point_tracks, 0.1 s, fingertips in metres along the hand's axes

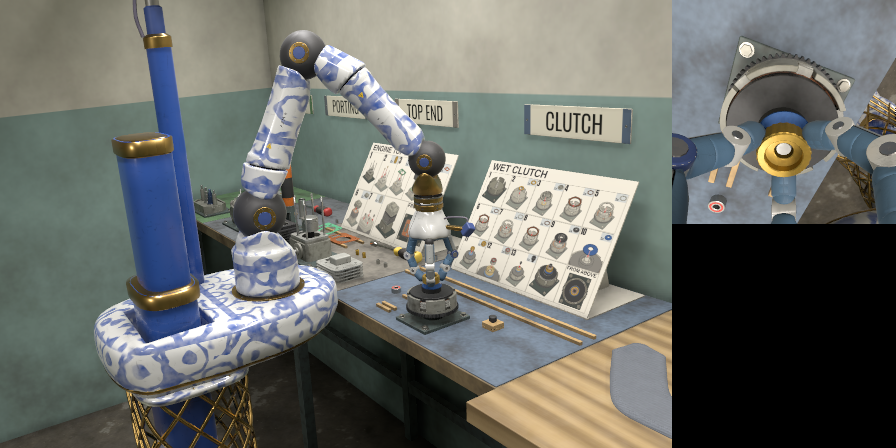R 201 111 1349, 7 96 26, -93 16 -33, 30, tips 0 -23 146, 20 11 145, -20 11 145. Base. Camera 580, -8 -96 -27
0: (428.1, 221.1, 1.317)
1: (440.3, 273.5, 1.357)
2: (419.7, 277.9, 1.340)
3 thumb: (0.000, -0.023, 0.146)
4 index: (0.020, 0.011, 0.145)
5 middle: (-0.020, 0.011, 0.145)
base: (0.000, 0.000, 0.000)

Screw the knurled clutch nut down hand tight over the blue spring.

0: (428.1, 220.8, 1.316)
1: (441.0, 273.1, 1.357)
2: (418.9, 277.8, 1.339)
3 thumb: (0.000, -0.025, 0.146)
4 index: (0.021, 0.012, 0.146)
5 middle: (-0.022, 0.013, 0.146)
